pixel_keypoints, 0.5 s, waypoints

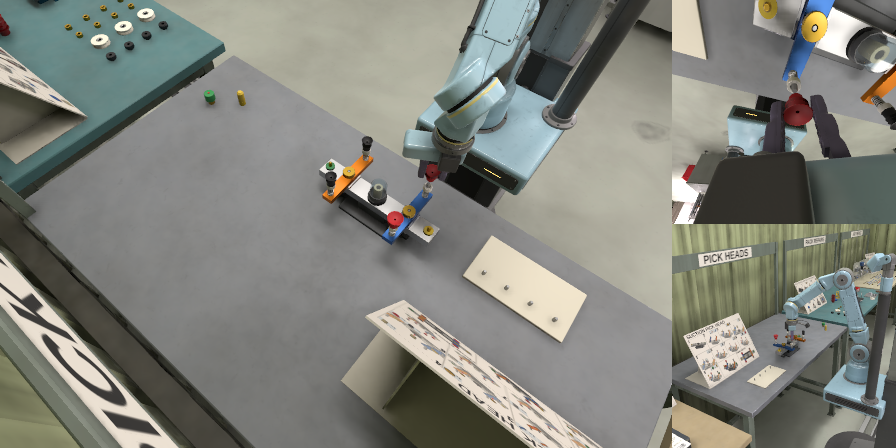R 195 -95 783, -1 50 87, -99 -15 7, 27. Base. Camera 775, 1 -50 -86

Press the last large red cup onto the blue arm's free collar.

R616366515610433514590427513 B500499500
